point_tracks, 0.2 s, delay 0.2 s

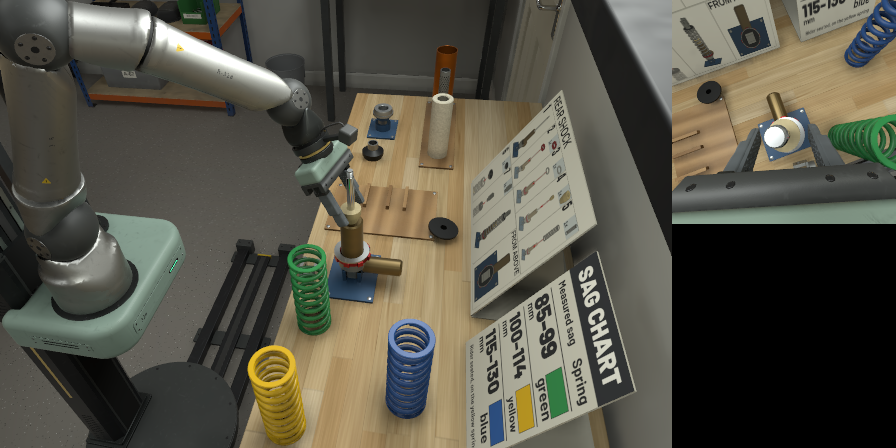R 24 -28 933, 46 77 43, -45 62 -64, 58. Camera 800, -4 -73 -68
0: (317.1, 153.4, 0.881)
1: (357.2, 195.2, 0.958)
2: (338.8, 220.8, 0.908)

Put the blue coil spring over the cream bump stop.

0: (317.1, 142.1, 0.865)
1: (358.0, 185.6, 0.942)
2: (339.1, 211.1, 0.892)
